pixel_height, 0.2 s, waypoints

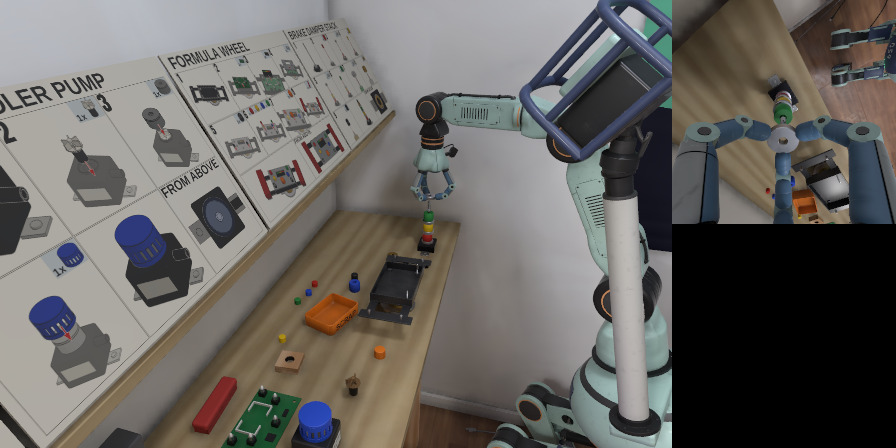R 238 535 1251, -1 100 -1, 16 0 -99, 29, tips 0 -24 132, 20 11 132, -19 10 132. Base. Camera 691, -2 43 90, 100 4 0

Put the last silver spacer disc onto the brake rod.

R428203141500501500485t500505498i493496497m505497497 B501500500
